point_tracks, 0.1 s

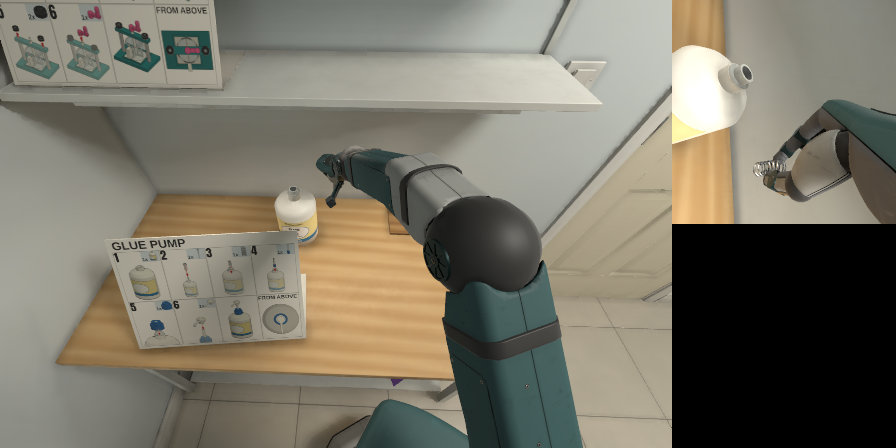R -1 -121 825, 21 31 93, -66 -65 37, 4, tips 15 32 124, 16 58 126, 7 45 62. Base. Head 34 50. Camera 779, 0 -64 -77
0: (324.0, 158.4, 0.714)
1: (337.4, 182.8, 0.821)
2: (331.7, 177.6, 0.830)
3: (0.015, 0.032, 0.124)
4: (0.016, 0.058, 0.126)
5: (0.007, 0.045, 0.062)
base: (0.000, 0.000, 0.000)
head: (0.593, 0.875)

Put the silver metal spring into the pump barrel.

0: (302.1, 156.5, 0.700)
1: (317.0, 179.7, 0.810)
2: (312.0, 175.5, 0.816)
3: (0.016, 0.045, 0.120)
4: (0.018, 0.046, 0.121)
5: (0.006, 0.045, 0.062)
head: (0.590, 0.873)
